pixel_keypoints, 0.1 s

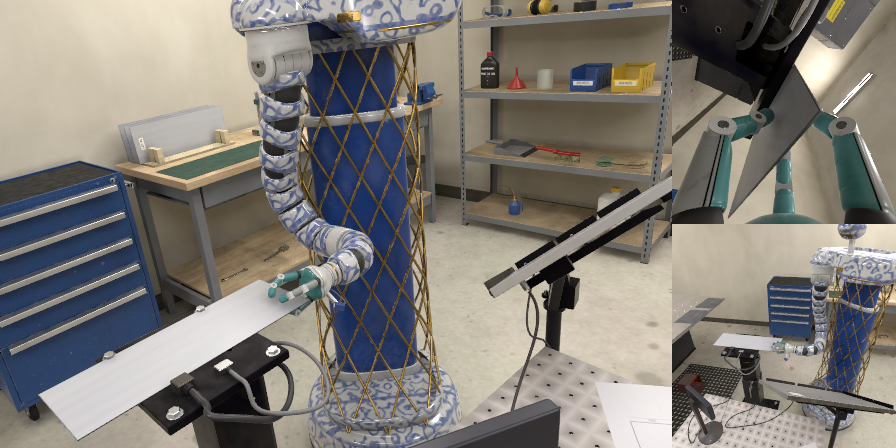R -131 177 1226, -71 30 -64, -9 -93 -35, 27, tips 0 -21 147, 19 11 147, -19 11 147. Camera 613, -11 -92 -37

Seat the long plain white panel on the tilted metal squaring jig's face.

R470591487433630483431612487t500508497i490494495m510494495
